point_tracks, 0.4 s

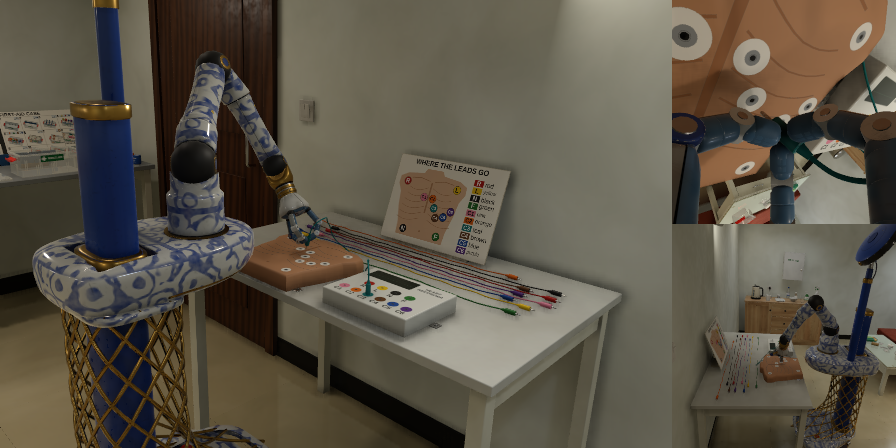R -82 52 1699, 40 90 -17, 59 -39 -71, 9, tips 0 -12 130, 12 5 132, -13 5 132. Base. Camera 614, 3 -96 -28
0: (290.9, 203.9, 1.719)
1: (304.1, 242.7, 1.709)
2: (309.7, 239.0, 1.688)
3: (0.000, -0.012, 0.130)
4: (0.012, 0.005, 0.132)
5: (-0.013, 0.005, 0.132)
base: (0.000, 0.000, 0.000)

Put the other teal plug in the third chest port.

0: (290.7, 207.9, 1.718)
1: (304.7, 246.2, 1.705)
2: (308.5, 243.7, 1.691)
3: (0.000, -0.012, 0.131)
4: (0.006, 0.003, 0.129)
5: (-0.007, 0.004, 0.128)
